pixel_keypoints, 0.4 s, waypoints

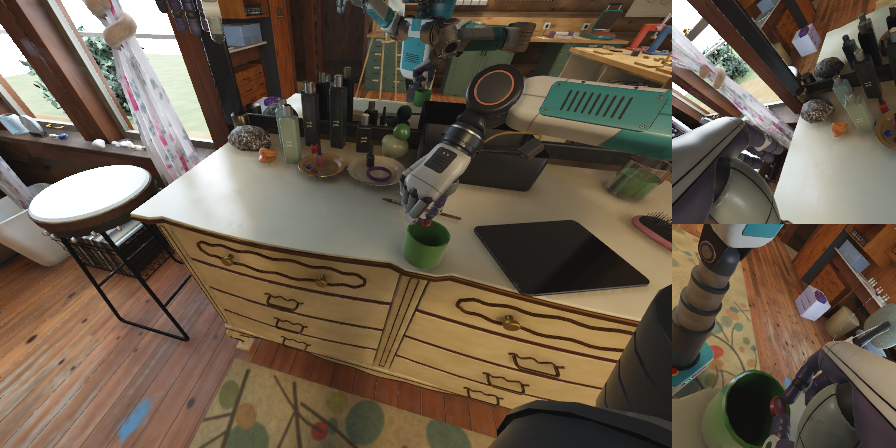R 160 -3 449, -1 72 69, -82 39 -42, 0, tips 18 34 104, 19 61 105, 7 33 73, -8 29 67, -17 31 59. L -171 -265 322, 0 74 68, 51 58 -64, 93, tips 15 10 122, 21 -103 119, 4 -105 123, -13 -106 119, -28 -102 98. Camera 1262, 0 -73 -68

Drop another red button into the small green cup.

R612421483595503484588509483t500504498i501495498m500500501r500500498l501500501 L329077502380209502366201501
